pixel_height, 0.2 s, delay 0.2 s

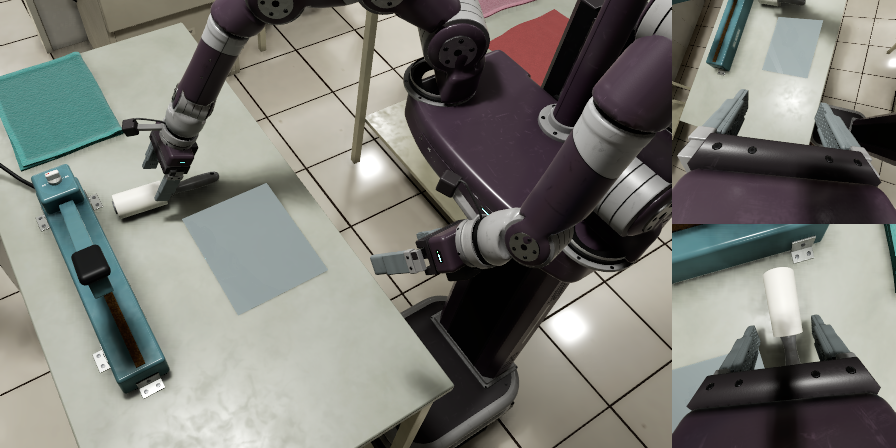R -313 946 787, -44 89 -9, -43 -12 89, 73. L 139 733 487, -59 73 35, 73 30 61, 94. Camera 1026, 4 81 59, 100 -5 0

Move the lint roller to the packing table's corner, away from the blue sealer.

R152184065 L403251292500500500500
